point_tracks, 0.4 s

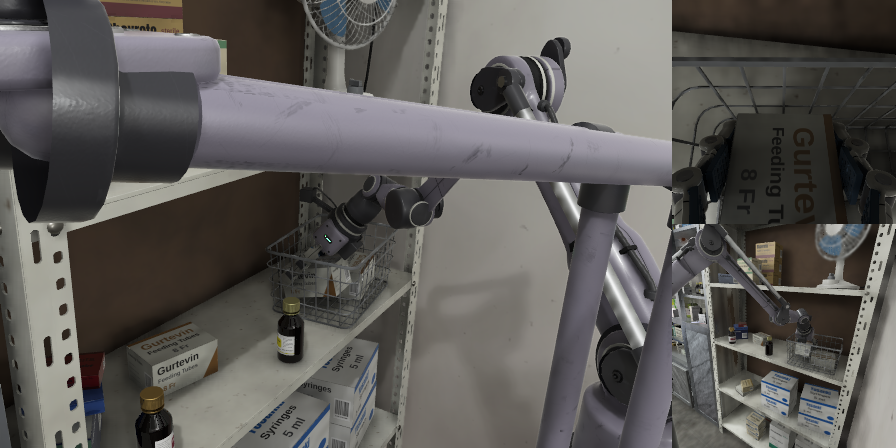R -72 88 1084, -62 61 49, 42 -28 87, 70. Camera 500, 4 -94 -33
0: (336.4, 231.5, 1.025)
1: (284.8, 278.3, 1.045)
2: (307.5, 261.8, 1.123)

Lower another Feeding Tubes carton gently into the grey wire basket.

0: (335.6, 239.0, 1.030)
1: (284.8, 285.1, 1.052)
2: (306.3, 268.8, 1.126)
